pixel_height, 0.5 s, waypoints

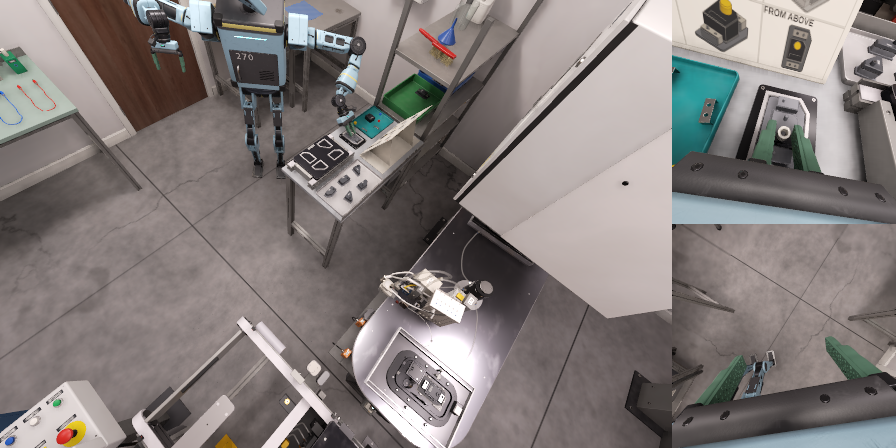R -711 1022 1365, 1 96 -28, -100 0 -4, 110. L 284 1295 1324, 53 70 -48, -67 0 -74, 23. Base. Camera 1337, 12 88 46, 99 -14 0

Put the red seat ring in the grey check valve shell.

R170067314 L355127073500493500509 B500500500
